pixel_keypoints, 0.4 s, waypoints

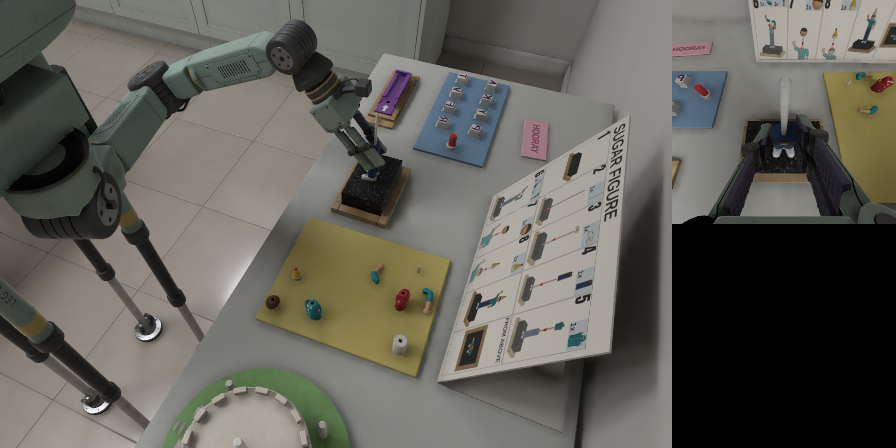R 73 -137 917, 60 66 44, -39 73 -56, 29. Base. Camera 758, -2 -61 -79

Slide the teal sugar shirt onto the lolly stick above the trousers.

R500322500542377504531409496 B500500500
